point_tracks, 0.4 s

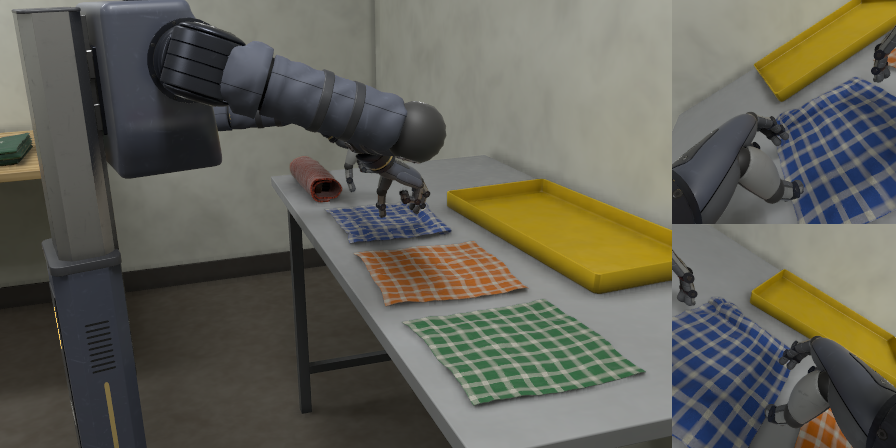R 137 -33 1533, -2 86 51, 93 -17 33, 61, tips 15 9 124, 24 84 125, 7 85 126, -10 40 66, -21 39 60. L 78 -97 1729, 10 99 11, -98 12 -15, 61, tips 15 -9 124, 24 -85 125, 6 -84 125, -10 -40 66, -21 -39 60. Base. Camera 530, -4 -95 -32
0: (402.0, 157.8, 1.472)
1: (381.3, 211.0, 1.520)
2: (414.7, 204.9, 1.547)
3: (0.015, 0.009, 0.124)
4: (0.024, 0.084, 0.125)
5: (0.007, 0.085, 0.126)
6: (-0.010, 0.040, 0.066)
7: (-0.021, 0.039, 0.060)
10: (362.0, 134.4, 1.716)
11: (350.7, 185.4, 1.723)
12: (382.8, 181.8, 1.736)
13: (0.015, -0.009, 0.124)
14: (0.024, -0.085, 0.125)
15: (0.006, -0.084, 0.125)
16: (-0.010, -0.040, 0.066)
17: (-0.021, -0.039, 0.060)
base: (0.000, 0.000, 0.000)

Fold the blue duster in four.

0: (400.1, 162.4, 1.473)
1: (379.4, 215.5, 1.521)
2: (412.8, 209.3, 1.548)
6: (-0.010, 0.041, 0.066)
10: (360.1, 138.6, 1.719)
11: (348.8, 189.5, 1.726)
12: (380.9, 185.8, 1.738)
13: (0.015, -0.008, 0.124)
15: (0.006, -0.084, 0.126)
